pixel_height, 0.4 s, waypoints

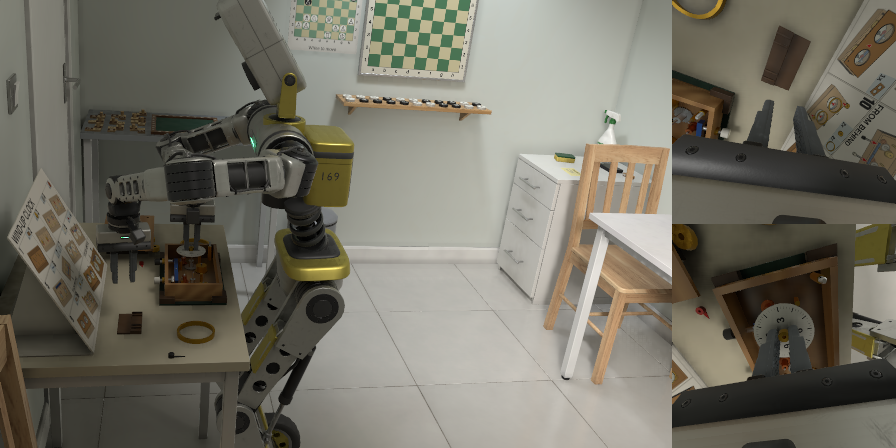R -295 778 1714, 0 100 0, 98 0 22, 13. L -398 752 1453, 0 100 0, -93 0 -38, 26. Base. Camera 854, 4 37 93, 99 -11 0

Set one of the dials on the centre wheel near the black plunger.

R190245074500500500487 L122276102 B500500500
